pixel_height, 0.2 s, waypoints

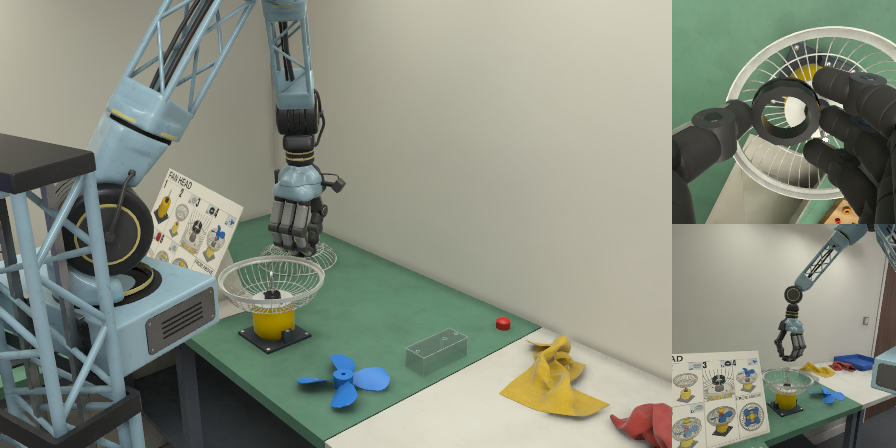R -79 580 1457, 1 100 1, -52 2 -85, 48, tips 0 -35 176, 30 28 177, 0 36 179, -30 28 177. Base. Camera 807, -1 35 94, 100 2 0

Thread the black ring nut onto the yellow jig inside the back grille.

R277246215500489501484t500512498i500497499m500487497r500497499
